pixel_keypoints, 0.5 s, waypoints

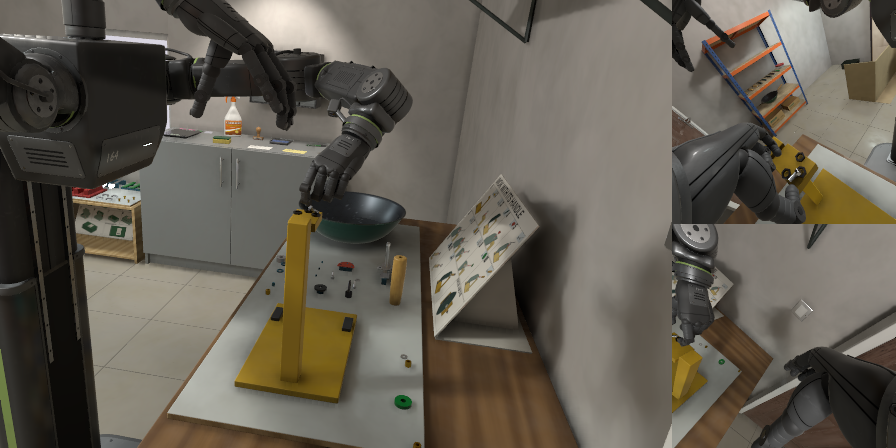R -102 -119 536, -8 94 33, 99 13 -12, 81, tips 13 -10 103, 18 89 104, 3 90 105, -11 90 102, -24 88 86. L -31 -32 785, -29 87 40, 48 -23 85, 25, tips 13 -14 91, 13 -66 92, 5 -37 62, -8 -34 55, -18 -33 49. Base. Camera 538, 8 -94 -33

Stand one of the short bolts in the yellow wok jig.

R407153501361327500450341500 L503367499483469494474475510t501492500i502513500m500500500l500500500 B500500500
